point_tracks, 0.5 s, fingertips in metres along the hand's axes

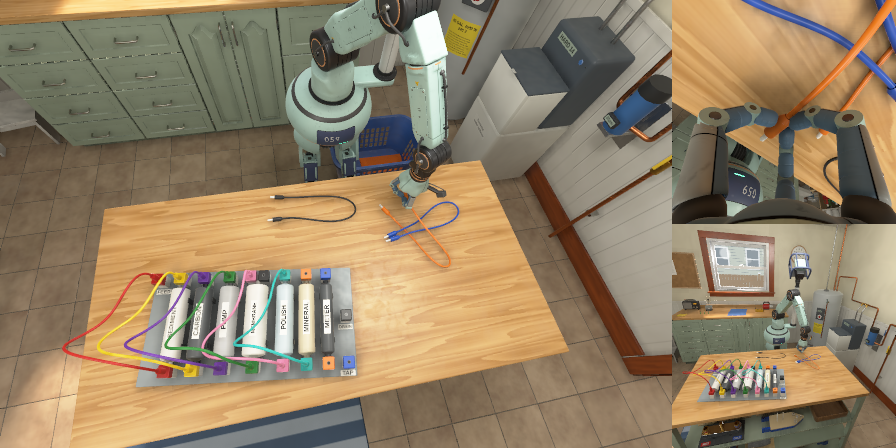R 227 -91 1063, -10 36 93, -85 45 -26, 10, tips 0 -16 132, 9 8 131, -7 7 131. Base. Camera 937, 4 -44 -90
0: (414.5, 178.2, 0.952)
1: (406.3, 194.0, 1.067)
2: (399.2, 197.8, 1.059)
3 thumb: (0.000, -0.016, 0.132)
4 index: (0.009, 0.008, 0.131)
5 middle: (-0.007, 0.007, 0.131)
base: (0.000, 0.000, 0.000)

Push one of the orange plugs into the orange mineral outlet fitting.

0: (416.2, 174.0, 0.931)
1: (408.0, 192.3, 1.044)
2: (403.0, 194.8, 1.039)
3 thumb: (0.000, -0.005, 0.126)
4 index: (0.000, 0.000, 0.123)
5 middle: (0.001, -0.001, 0.123)
